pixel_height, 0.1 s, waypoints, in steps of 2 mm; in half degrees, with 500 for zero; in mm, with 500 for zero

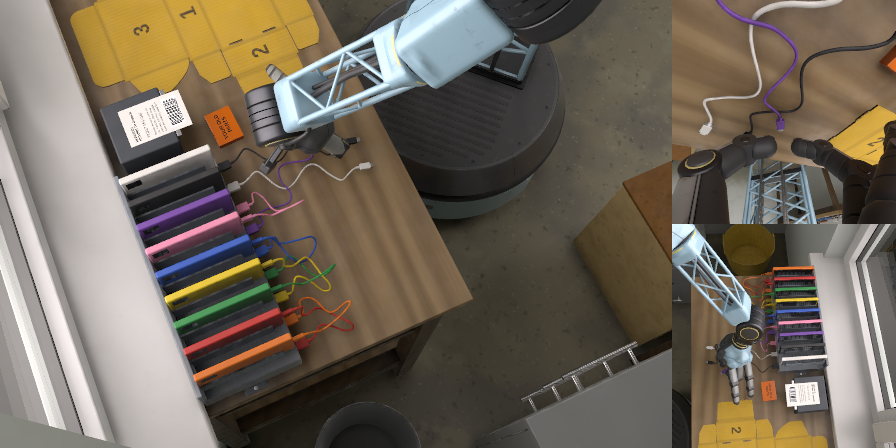R -32 1273 644, 19 90 39, -77 -11 63, 16, tips 0 -21 158, 30 124 157, 0 19 160, -30 125 156. Camera 2052, 0 94 34, 100 0 0

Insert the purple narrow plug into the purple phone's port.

R315128385511497492499t500500500i500500500m500500500r500500500
